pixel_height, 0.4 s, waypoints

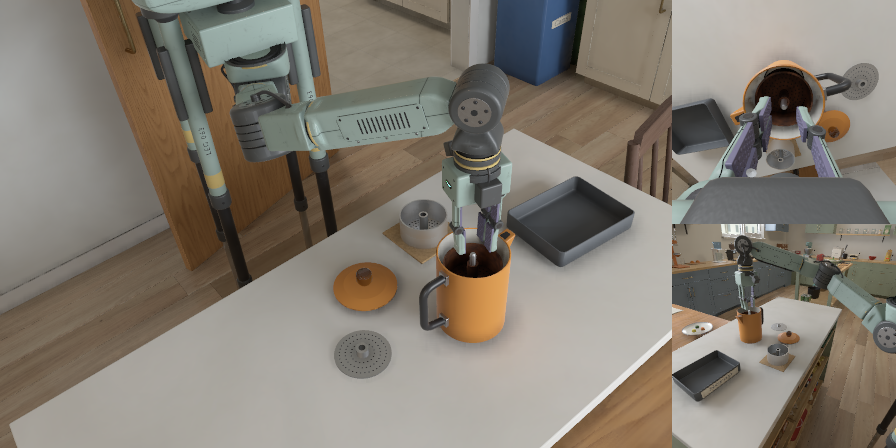R 137 664 694, 0 100 0, -96 0 -29, 32. Base. Camera 854, -8 66 75, 99 12 0

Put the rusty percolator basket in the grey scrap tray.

R472266127500500500500 B500500500
